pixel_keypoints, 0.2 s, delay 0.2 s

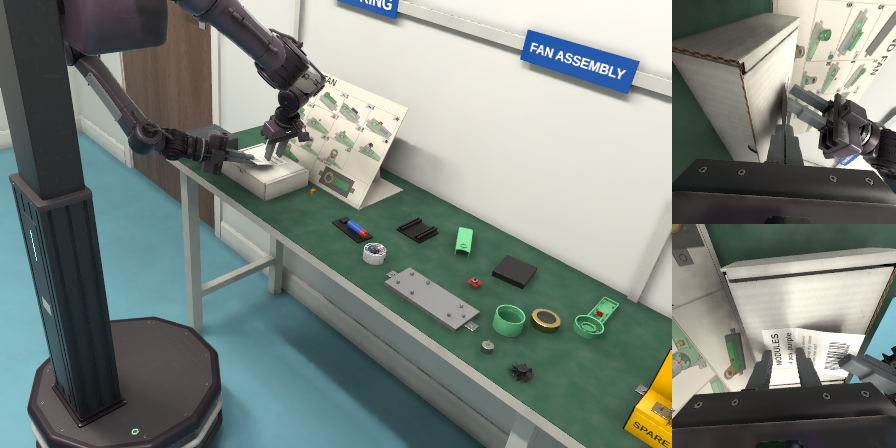R -179 -201 1705, -32 64 70, -72 31 -62, 31. L -242 -182 1653, 91 13 38, 28 -89 -35, 0. Base. Camera 829, 9 -84 -53

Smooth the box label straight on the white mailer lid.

R448351502443395500431401504 L370390499414397500412403498 B500500500
